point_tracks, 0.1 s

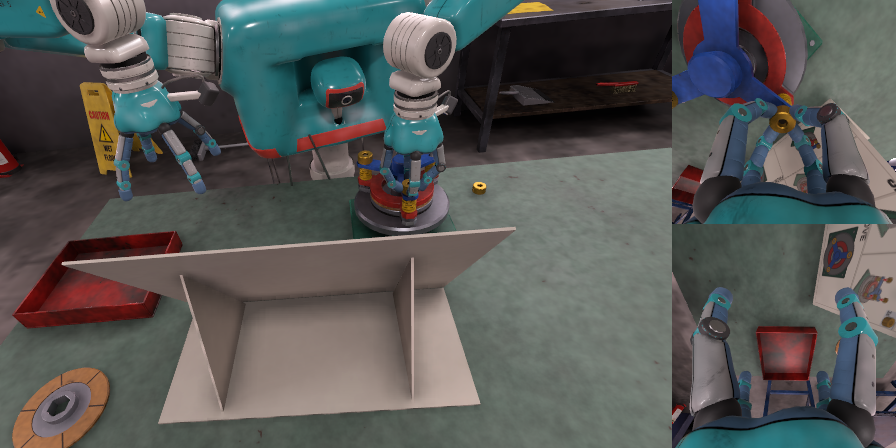R -243 -81 541, 8 75 65, -67 53 -52, 126, tips 0 -73 123, 72 0 123, 0 72 123, -72 0 123. L 122 -64 597, 8 76 65, 100 -4 -8, 20, tips 0 17 122, 19 0 122, 0 -16 122, -14 0 122. Base. Camera 490, -9 -76 -64
0: (136.7, 88.6, 0.462)
1: (213.5, 148.1, 0.579)
2: (124.4, 192.4, 0.503)
3: (0.000, -0.073, 0.123)
4: (0.072, 0.000, 0.123)
5: (0.000, 0.072, 0.123)
6: (-0.072, 0.000, 0.123)
10: (413.5, 114.7, 0.519)
11: (421.6, 183.4, 0.596)
12: (396.9, 184.6, 0.599)
13: (0.000, 0.017, 0.122)
14: (0.019, 0.000, 0.122)
15: (0.000, -0.016, 0.122)
16: (-0.014, 0.000, 0.122)
base: (0.000, 0.000, 0.000)

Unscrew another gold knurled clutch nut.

0: (137.0, 88.5, 0.462)
1: (213.8, 148.0, 0.579)
2: (124.7, 192.2, 0.503)
10: (415.2, 114.5, 0.518)
11: (418.1, 182.5, 0.597)
12: (403.5, 185.2, 0.595)
13: (0.000, -0.010, 0.103)
14: (-0.019, -0.002, 0.092)
15: (-0.002, 0.022, 0.091)
16: (0.021, -0.002, 0.092)
